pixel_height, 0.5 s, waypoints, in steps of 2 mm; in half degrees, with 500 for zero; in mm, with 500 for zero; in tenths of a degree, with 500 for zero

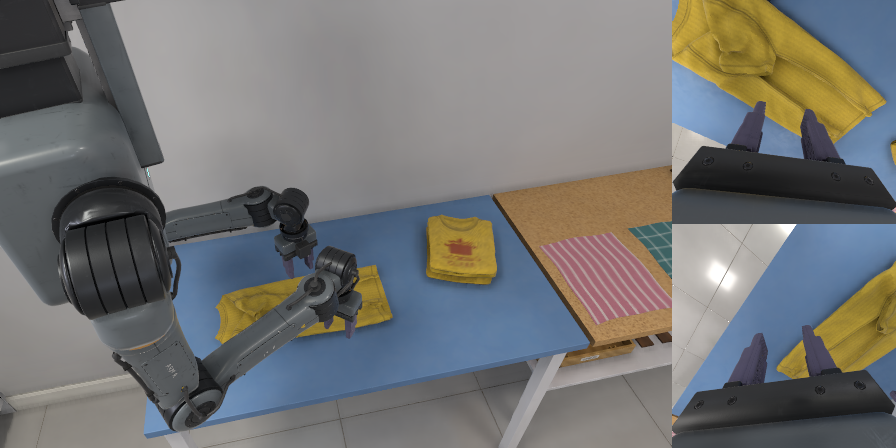R -28 926 644, 0 100 0, -88 0 48, 46. L -132 925 829, 0 100 -1, 83 1 56, 46. Base. Camera 1895, -3 68 73, 100 4 0

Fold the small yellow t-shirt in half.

R370278495500430500500 L352232495500541500499
